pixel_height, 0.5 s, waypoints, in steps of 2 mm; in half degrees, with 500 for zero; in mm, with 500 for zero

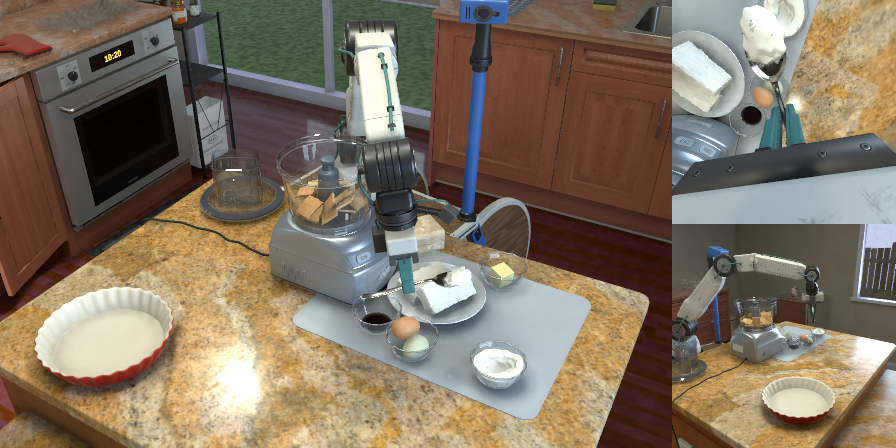R 103 755 956, 15 99 -8, 0 -9 -100, 7. Camera 1858, -1 55 83, 100 3 0

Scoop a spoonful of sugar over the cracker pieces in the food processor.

R366230590500500502493
